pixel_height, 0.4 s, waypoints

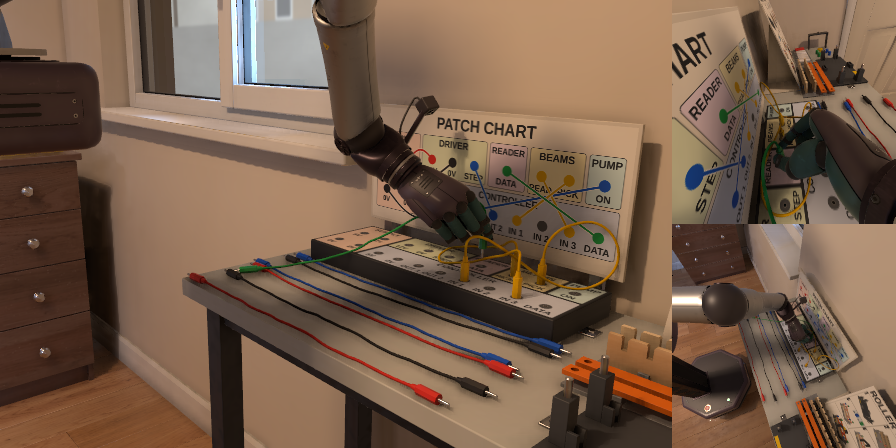R 219 244 912, 63 73 25, 37 -1 -93, 1, tips 15 35 124, 16 58 125, 7 45 66, -10 42 60, -22 41 54. Base. Camera 332, 0 25 97, 100 -1 0

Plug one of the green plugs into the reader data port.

R480235083500500500499t502506499i501495499m500500500r500500500l501499500 B500500500
